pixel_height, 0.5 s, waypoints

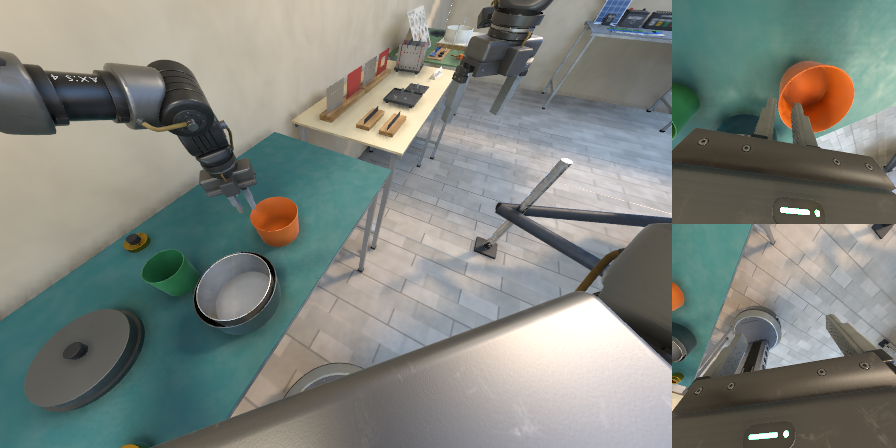R 283 211 472, 0 100 0, 96 0 29, 110. L -236 426 410, 9 100 2, 94 -10 32, 22. Base. Camera 558, 0 77 63, 100 0 0

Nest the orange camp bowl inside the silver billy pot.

R472110348 L249216096500500500500 B500500500
